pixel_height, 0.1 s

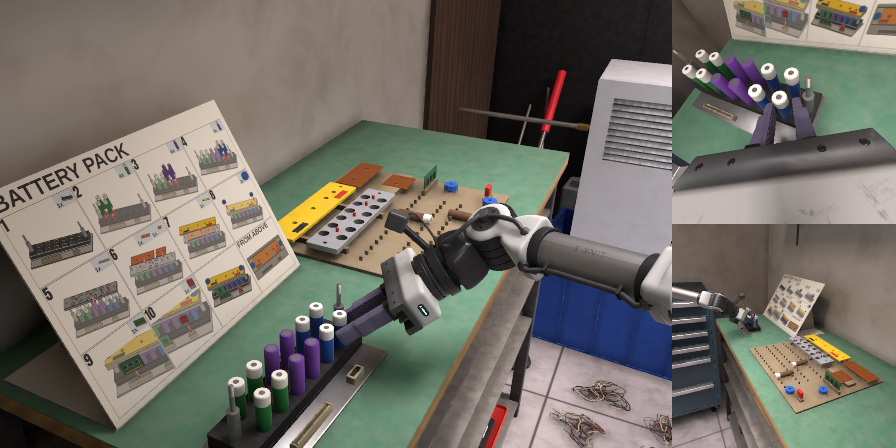R 15 502 694, -82 57 -4, -4 1 100, 24. Base. Camera 557, 0 45 89, 100 0 0

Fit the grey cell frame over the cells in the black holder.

R346325056500500500508
